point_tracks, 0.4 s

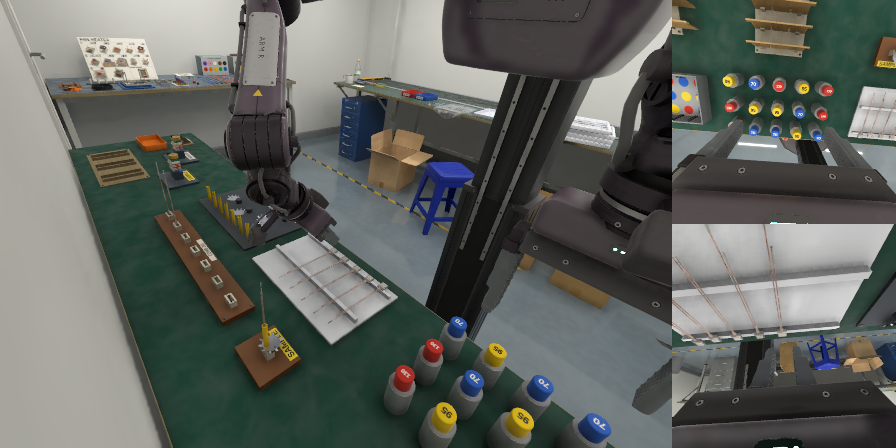R -16 24 639, 43 45 78, -65 -45 61, 23. L 196 100 263, -6 83 55, -65 -45 61, 110. Base. Camera 430, 6 -84 -54
0: (297.4, 206.3, 0.545)
1: (333.9, 239.2, 0.626)
2: (320.9, 229.6, 0.652)
10: (646.8, 223.1, 0.197)
11: (488.3, 294.2, 0.302)
12: (658.1, 398.6, 0.223)
base: (0.000, 0.000, 0.000)

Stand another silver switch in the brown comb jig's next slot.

0: (298.1, 207.1, 0.545)
1: (335.0, 239.5, 0.626)
2: (322.0, 229.8, 0.653)
10: (644.9, 220.7, 0.198)
11: (487.5, 292.7, 0.303)
12: (656.6, 396.1, 0.224)
